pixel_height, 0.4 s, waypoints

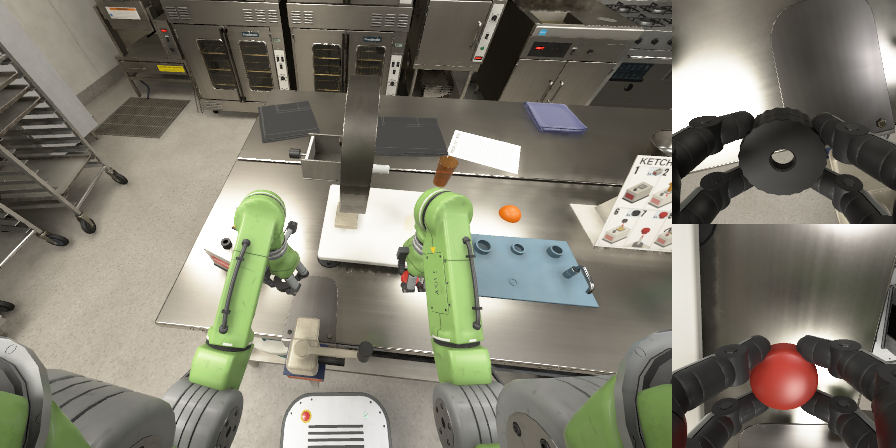R 185 609 294, 0 100 0, 1 0 -100, 14, tips 19 -15 146, 18 15 146, -18 17 145, -18 -17 145. L -126 608 286, 0 100 0, 92 0 -38, 33, tips 19 24 146, 18 -25 146, -18 -24 146, -18 22 146. Base. Head 0 53. Camera 769, 0 80 60, 100 0 0

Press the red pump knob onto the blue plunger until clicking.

R409277161500500500486t499516493i503479492m503476487r502524490 L283280162500501500485t499475489i505537482m505535483r505467485 B501584520
